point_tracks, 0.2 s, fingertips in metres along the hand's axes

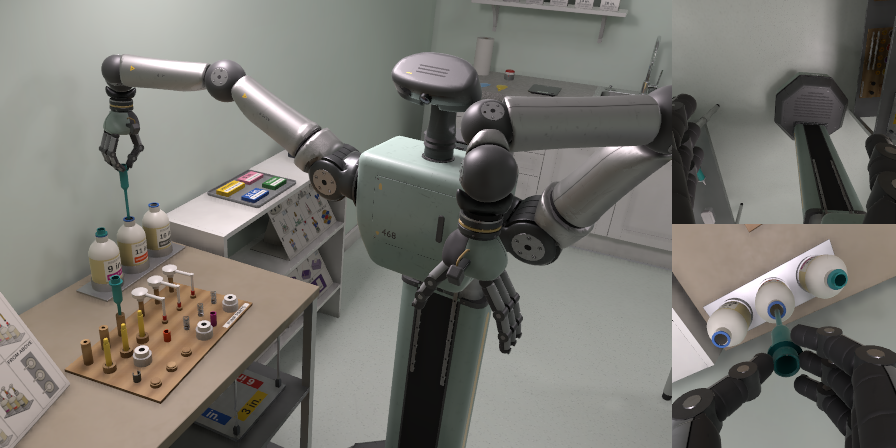R -582 -167 1653, -10 92 38, -70 20 -68, 18, tips 0 -17 144, 23 14 146, 0 19 147, -23 14 146. L 194 141 914, -5 90 44, -83 -28 49, 126, tips 0 76 145, 23 -74 147, 0 -74 147, -23 -74 147. Base. Camera 940, 5 -90 -44
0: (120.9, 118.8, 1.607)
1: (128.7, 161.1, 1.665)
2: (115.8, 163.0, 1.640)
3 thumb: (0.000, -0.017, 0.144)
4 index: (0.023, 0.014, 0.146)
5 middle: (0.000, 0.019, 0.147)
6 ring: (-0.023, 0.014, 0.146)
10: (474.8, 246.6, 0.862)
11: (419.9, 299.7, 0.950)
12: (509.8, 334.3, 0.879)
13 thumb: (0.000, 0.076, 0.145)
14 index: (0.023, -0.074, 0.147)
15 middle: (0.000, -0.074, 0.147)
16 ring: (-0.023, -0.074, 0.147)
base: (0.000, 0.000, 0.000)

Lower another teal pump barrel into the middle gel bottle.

0: (122.1, 129.1, 1.619)
1: (127.3, 171.1, 1.672)
2: (119.6, 172.3, 1.657)
3 thumb: (0.000, -0.013, 0.142)
4 index: (0.023, 0.015, 0.146)
5 middle: (0.000, 0.013, 0.145)
6 ring: (-0.023, 0.015, 0.146)
10: (474.7, 247.1, 0.861)
11: (419.7, 300.1, 0.950)
12: (509.6, 334.8, 0.878)
